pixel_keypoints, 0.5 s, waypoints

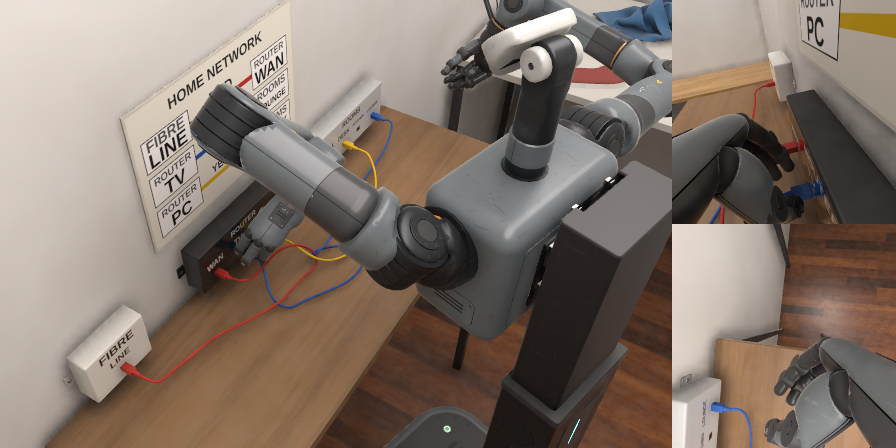R 259 -338 1617, -84 54 11, 36 38 85, 25, tips 17 26 123, 25 68 125, 6 67 124, -13 40 67. L -165 44 1357, -41 50 76, 43 -63 64, 26, tips 17 -25 124, 25 -67 124, 6 -68 124, -13 -40 67. Base. Camera 1077, 0 -71 -71

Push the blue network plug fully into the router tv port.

R657234500610269498614287502t500500500i500500500m500500500r500500499 L433492510417529508407549511t500500500i500500500m500500500r500500499 B500500500
